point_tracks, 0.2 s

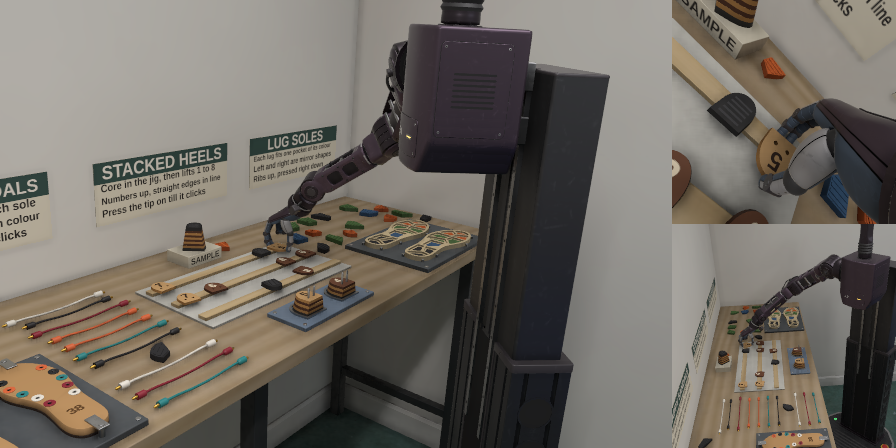R -151 57 1719, -5 95 30, -85 -20 49, 45, tips 13 9 105, 20 67 105, 5 67 105, -9 34 54, -18 33 49. Base. Camera 601, 5 -95 -30
0: (279.1, 200.7, 1.684)
1: (287.9, 247.1, 1.703)
2: (268.0, 241.8, 1.735)
3: (0.013, 0.009, 0.105)
4: (0.020, 0.067, 0.105)
5: (0.005, 0.067, 0.105)
6: (-0.009, 0.034, 0.054)
7: (-0.018, 0.033, 0.049)
base: (0.000, 0.000, 0.000)

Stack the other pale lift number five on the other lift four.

0: (279.0, 197.5, 1.680)
1: (285.8, 243.3, 1.704)
2: (270.2, 239.3, 1.728)
3: (0.014, 0.021, 0.104)
4: (0.019, 0.060, 0.104)
5: (0.005, 0.060, 0.104)
6: (-0.009, 0.034, 0.053)
7: (-0.017, 0.033, 0.048)
